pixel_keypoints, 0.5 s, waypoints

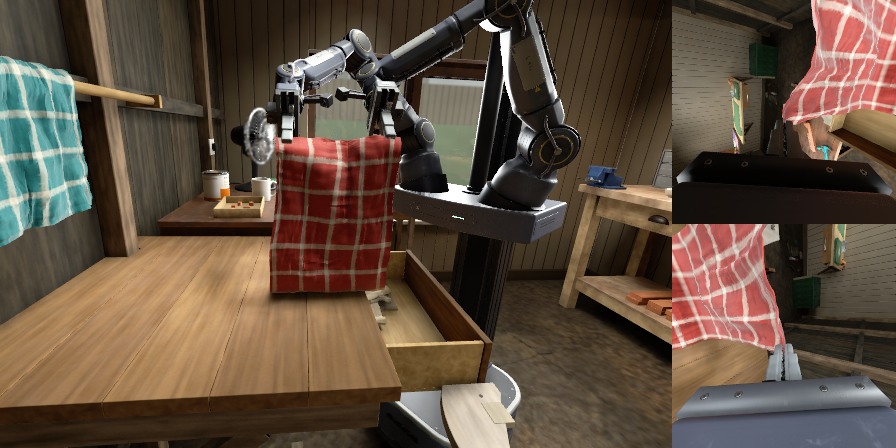R -97 -165 619, 7 78 -62, 9 -63 -77, 2. L 108 -179 638, 7 77 -63, -9 63 77, 2. Base. Camera 1156, 4 -96 -28

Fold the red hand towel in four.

R452340465450402466450393472 L545336465554394466555385472 B500500500
